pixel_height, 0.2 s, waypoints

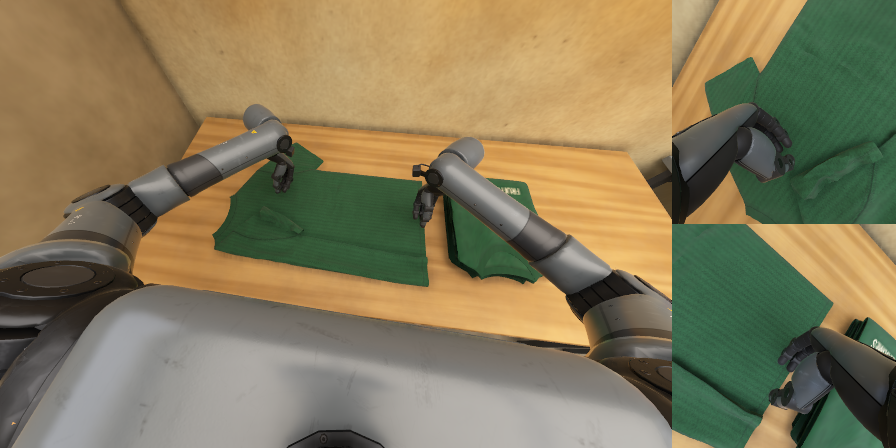R 256 588 330, -10 78 -61, 12 62 77, 39, tips 16 19 124, 26 75 125, 6 74 125, -15 75 121. L -183 593 446, -26 80 -54, -35 -60 -72, 11, tips 17 -35 122, 25 -62 124, 6 -64 124, -14 -64 121. Base. Head 9 62. Camera 672, 0 88 47, 100 0 0

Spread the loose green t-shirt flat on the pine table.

R420211088509500499501t500500500i500500500m500500500r500500500 L276191080510502495506t499506502i500498501m500499500r500500500 B500500500
